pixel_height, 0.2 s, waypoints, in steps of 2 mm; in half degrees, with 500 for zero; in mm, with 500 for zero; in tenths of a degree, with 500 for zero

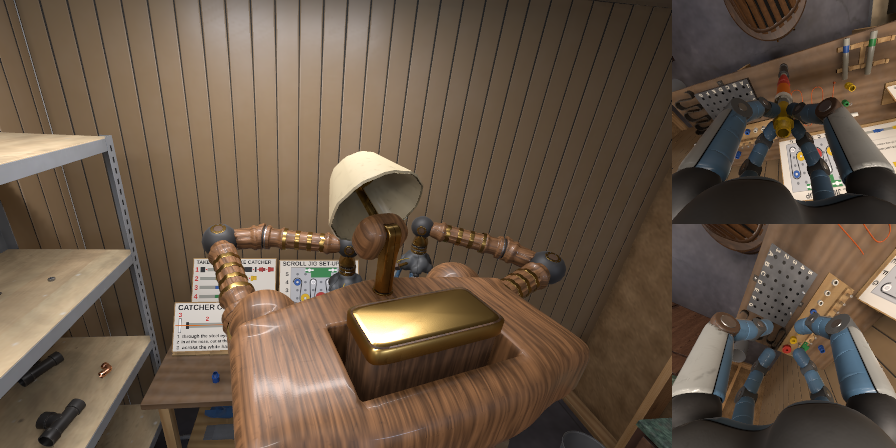R 346 731 1073, 0 100 0, 18 0 98, 49, tips 0 -35 179, 34 0 179, 0 34 179, -34 0 179. L 70 753 936, 0 100 1, -83 1 -56, 22, tips 0 18 178, 20 -1 178, -1 -23 178, -21 2 177. Base. Camera 1127, 2 39 92, 100 -5 0

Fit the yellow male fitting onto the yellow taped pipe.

R410290198500500500494t500504498i493500497m500493497r508500497 L343313186500500500501t500501500i501500500m500499500r499500500 B500500500
